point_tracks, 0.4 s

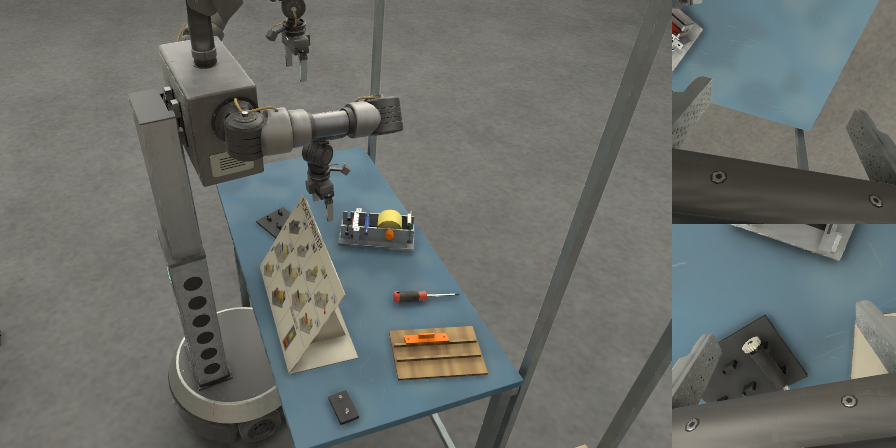R -43 -54 1857, 6 77 63, 40 56 -72, 110. L -127 -490 1809, 0 76 64, -43 -58 69, 110. Base. Camera 2124, 0 -76 -64
0: (318.9, 176.1, 1.781)
1: (314.3, 195.8, 1.904)
2: (329.6, 217.4, 1.810)
10: (293.6, 31.9, 1.732)
11: (287.7, 61.1, 1.854)
12: (303.1, 77.3, 1.764)
base: (0.000, 0.000, 0.000)

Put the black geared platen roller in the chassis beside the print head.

0: (309.2, 177.0, 1.783)
1: (293.5, 203.2, 1.879)
2: (330.0, 211.1, 1.840)
10: (293.4, 31.9, 1.732)
11: (287.5, 61.0, 1.855)
12: (302.9, 77.2, 1.765)
